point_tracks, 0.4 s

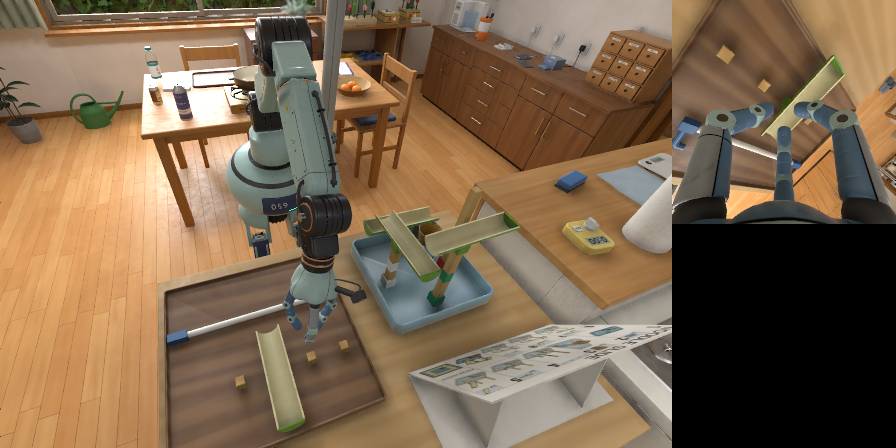R -56 211 672, -14 90 41, -78 15 -60, 28, tips 0 -22 147, 19 11 146, -19 11 147. Base. Camera 773, 5 -72 -70
0: (314.2, 277.3, 0.624)
1: (317.0, 322.6, 0.687)
2: (297.4, 330.5, 0.658)
3: (0.000, -0.022, 0.147)
4: (0.019, 0.011, 0.146)
5: (-0.019, 0.011, 0.147)
base: (0.000, 0.000, 0.000)

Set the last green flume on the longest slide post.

0: (298.5, 301.1, 0.634)
1: (301.1, 345.4, 0.693)
2: (279.1, 349.9, 0.671)
